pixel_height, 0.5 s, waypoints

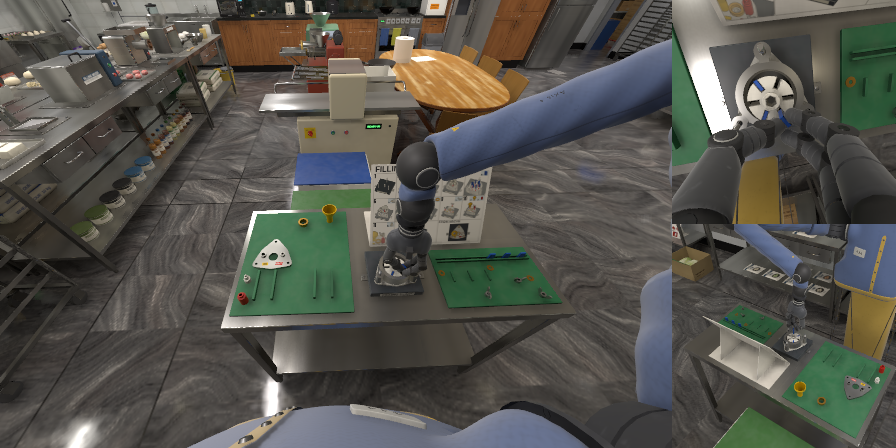R 201 615 395, 11 99 3, 98 -11 -17, 0, tips 0 -9 176, 15 10 178, -15 6 176. Base. Camera 722, 0 73 68, 100 0 0

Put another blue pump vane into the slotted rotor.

R402268095500501500500t500504498i500494498m500500500 B500500500
